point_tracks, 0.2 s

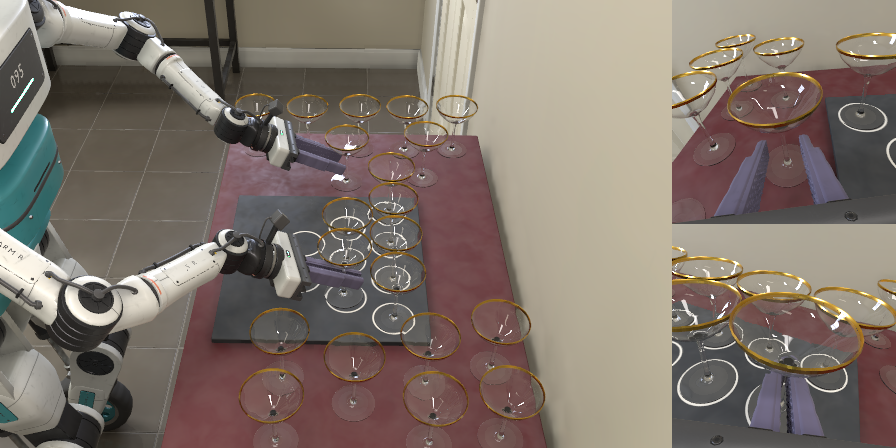R 34 104 1383, 86 22 47, 24 63 -74, 7. L 3 -140 1670, 87 27 41, 15 64 -75, 40. Base. Camera 1041, 0 -76 -65
0: (297.0, 266.1, 1.326)
1: (351.4, 273.4, 1.393)
2: (355.1, 283.3, 1.373)
10: (288.9, 145.0, 1.621)
11: (338.5, 169.2, 1.648)
12: (334.4, 153.9, 1.693)
base: (0.000, 0.000, 0.000)

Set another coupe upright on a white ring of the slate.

0: (299.1, 269.7, 1.335)
1: (353.8, 277.8, 1.398)
2: (356.6, 285.1, 1.384)
10: (303.7, 149.7, 1.636)
11: (352.7, 173.6, 1.662)
12: (348.2, 158.3, 1.707)
